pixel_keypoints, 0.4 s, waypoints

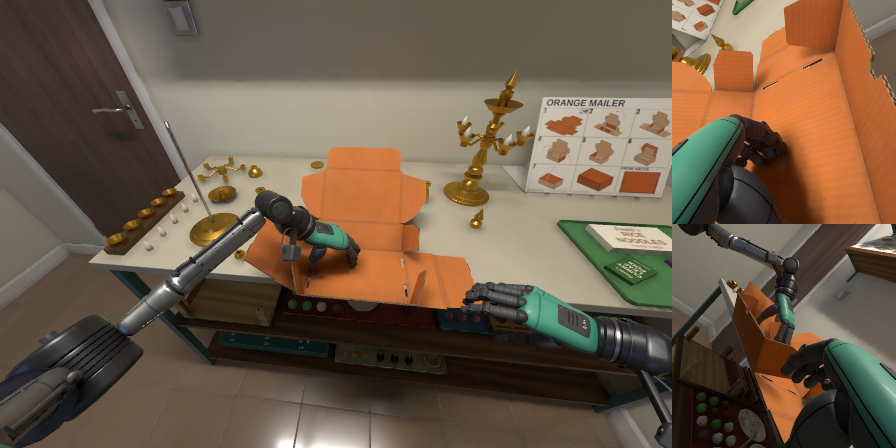R 273 180 429, -46 35 82, -73 -68 -11, 78, tips 15 0 124, 21 93 125, 4 93 125, -12 94 122, -28 95 107. L -5 103 567, 2 74 67, -97 18 -17, 74, tips 15 -1 124, 21 -91 126, 4 -90 125, -12 -92 122, -28 -94 107. Base. Head 7 33. Camera 1288, -2 -75 -66

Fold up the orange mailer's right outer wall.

R707726631640713610620674578t500501500i500500500m500500500r500500500l500500500 L494512510479570510514559507t500498501i500500500m500500500r500501500l500500501 B500500500
